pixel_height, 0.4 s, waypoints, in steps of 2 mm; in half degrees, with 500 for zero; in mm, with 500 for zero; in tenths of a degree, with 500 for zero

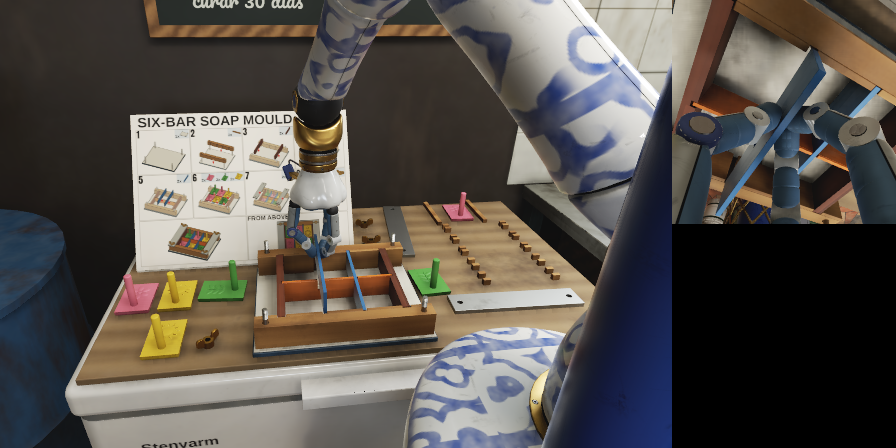R -27 389 652, 0 100 -3, 99 1 12, 0, tips 0 -10 145, 5 5 145, -5 5 144. Base. Camera 1336, 0 46 89, 100 -1 0

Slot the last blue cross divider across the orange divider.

R318268454500500500534t500528480i470480470m530481471 B500500500
